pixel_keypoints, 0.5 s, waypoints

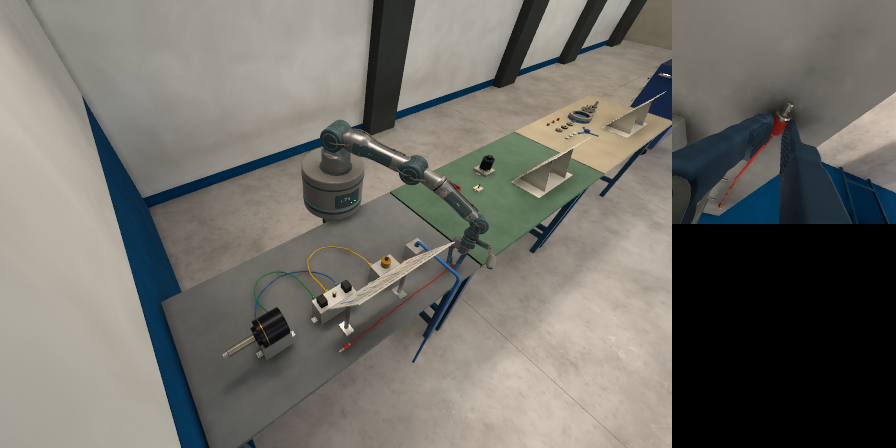R 568 210 1451, -28 85 45, 75 49 -45, 15. Base. Camera 1196, 2 -69 -72

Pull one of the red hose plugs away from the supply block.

R630520494617550490621553495
